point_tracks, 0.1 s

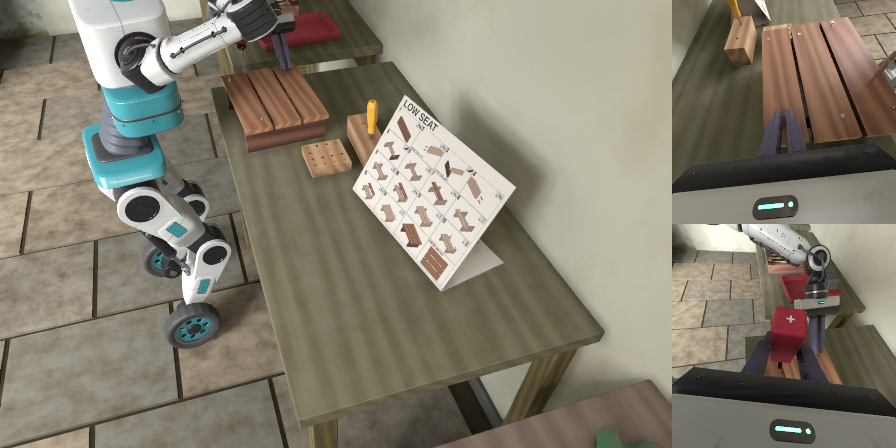R -292 -592 1630, -1 -8 100, 100 -2 1, 42. L -167 -529 1798, 26 97 3, -93 25 -26, 9. Base. Camera 998, 0 -71 -70
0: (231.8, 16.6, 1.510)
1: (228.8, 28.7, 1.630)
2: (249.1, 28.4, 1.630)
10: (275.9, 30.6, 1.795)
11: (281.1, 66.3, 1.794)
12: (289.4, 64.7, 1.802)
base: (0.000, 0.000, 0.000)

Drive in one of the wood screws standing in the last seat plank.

0: (223.3, 13.4, 1.523)
1: (218.8, 26.1, 1.639)
2: (234.5, 25.2, 1.644)
10: (276.0, 31.1, 1.796)
11: (281.0, 66.8, 1.795)
12: (289.4, 65.3, 1.803)
